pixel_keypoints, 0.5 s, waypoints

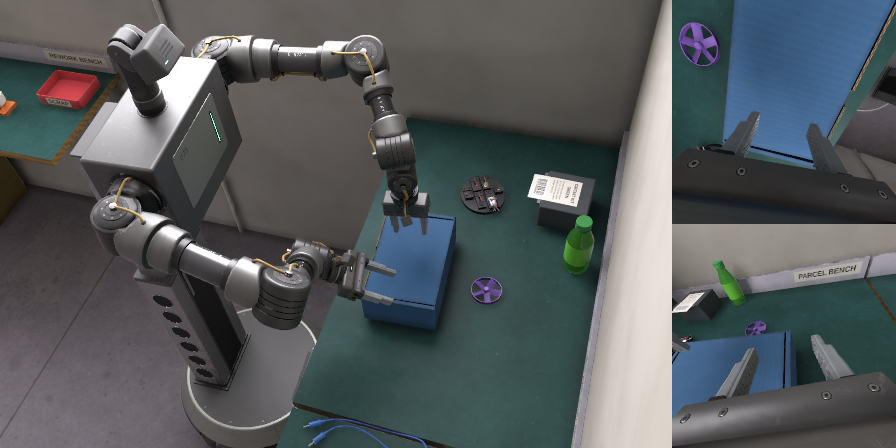R 127 151 1766, 93 31 18, -14 78 -60, 70. L 192 10 1895, 18 62 76, -96 -7 28, 63. Base. Camera 1664, -13 -62 -78

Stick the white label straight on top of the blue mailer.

R505570500553569500550615500 L569460501558503501589506501 B614504538
